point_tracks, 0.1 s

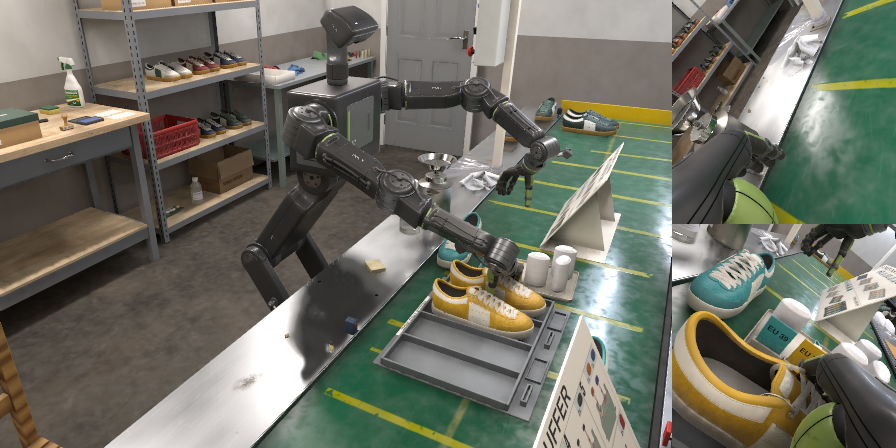R 426 173 1462, 2 82 57, 48 -51 72, 76, tips 17 5 125, 20 97 125, 4 97 125, -13 96 122, -28 93 107. L 589 -87 1782, -2 91 42, 32 41 -85, 94, tips 15 7 124, 21 -101 126, 4 -101 125, -13 -102 121, -28 -99 105. Base. Camera 837, -1 -90 -43
0: (501.3, 252.5, 1.393)
1: (489.5, 299.0, 1.427)
2: (499.2, 277.5, 1.496)
3: (0.017, 0.005, 0.125)
4: (0.020, 0.097, 0.125)
5: (0.004, 0.097, 0.125)
6: (-0.013, 0.096, 0.122)
7: (-0.028, 0.093, 0.107)
10: (522.2, 161.1, 1.731)
11: (527.0, 202.9, 1.734)
12: (505.8, 190.1, 1.831)
13: (0.015, 0.007, 0.124)
14: (0.021, -0.101, 0.126)
15: (0.004, -0.101, 0.125)
16: (-0.013, -0.102, 0.121)
17: (-0.028, -0.099, 0.105)
base: (0.000, 0.000, 0.000)

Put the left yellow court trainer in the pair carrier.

0: (500.9, 252.5, 1.394)
1: (489.9, 297.3, 1.433)
2: (498.1, 279.0, 1.491)
3: (0.017, 0.042, 0.118)
4: (0.020, 0.078, 0.126)
5: (0.004, 0.086, 0.125)
6: (-0.012, 0.092, 0.122)
10: (522.1, 161.1, 1.732)
11: (527.0, 202.9, 1.734)
12: (505.8, 190.1, 1.831)
14: (0.020, -0.101, 0.125)
15: (0.004, -0.102, 0.125)
16: (-0.013, -0.101, 0.122)
